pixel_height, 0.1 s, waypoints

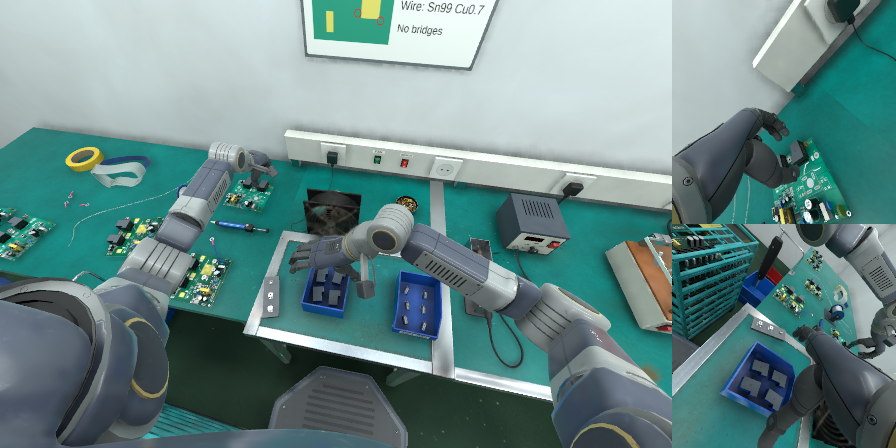R -19 575 261, 1 100 0, -98 1 18, 96, tips 15 -36 106, 21 130 107, 4 131 108, -13 131 105, -31 124 84. L -249 616 633, -15 98 13, -26 8 -96, 50, tips 15 -14 124, 23 -79 125, 6 -79 125, -10 -40 66, -21 -39 59. Base. Head 10 54. Camera 680, 0 81 59, 100 0 0

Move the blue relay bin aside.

R326277097500500501500t500500500i500500500m500500501r500500500l500501499 L260177064500500500501t500500500i500500500m500500500r500500500l500501501 B500500500 E502499
